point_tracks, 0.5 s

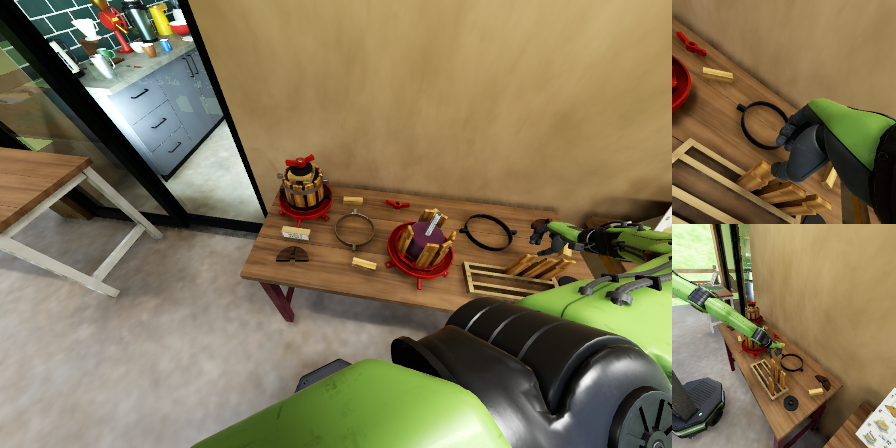R 649 73 715, 0 60 80, 13 -80 59, 26, tips 15 26 125, 24 67 125, 7 67 126, -10 41 66. Base. Head -23 53. Camera 805, 0 -61 -80
0: (569.7, 223.6, 0.619)
1: (541.1, 252.2, 0.702)
2: (535.2, 239.9, 0.729)
3: (0.015, 0.026, 0.125)
4: (0.024, 0.067, 0.125)
5: (0.007, 0.067, 0.126)
6: (-0.010, 0.041, 0.066)
base: (0.000, 0.000, 0.000)
head: (-0.400, 0.919)

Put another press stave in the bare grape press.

0: (573.6, 224.7, 0.613)
1: (544.6, 254.2, 0.694)
2: (538.1, 241.9, 0.722)
4: (0.024, 0.068, 0.125)
head: (-0.399, 0.920)
